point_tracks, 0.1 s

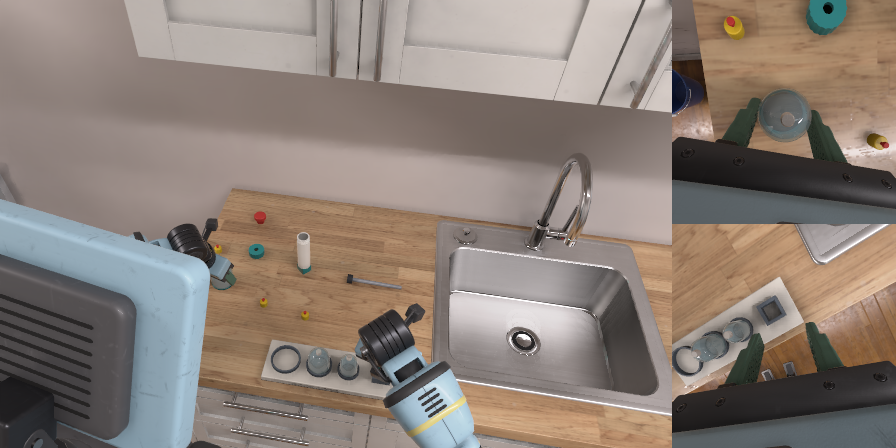R 105 280 1013, 12 47 88, 89 34 -30, 51. L -289 130 1300, 15 41 90, 89 34 -30, 55. Base. Camera 1040, 2 -71 -70
0: (386.9, 350.3, 0.908)
1: (372.3, 358.3, 1.024)
2: (405.5, 373.4, 1.002)
10: (202.0, 258.1, 1.192)
11: (232.6, 280.2, 1.289)
12: (207.9, 269.2, 1.311)
base: (0.000, 0.000, 0.000)

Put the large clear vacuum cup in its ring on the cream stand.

0: (386.8, 350.4, 0.908)
1: (372.2, 358.2, 1.023)
2: (405.5, 373.3, 1.002)
10: (201.8, 257.2, 1.187)
11: (231.5, 279.0, 1.285)
12: (208.9, 268.9, 1.306)
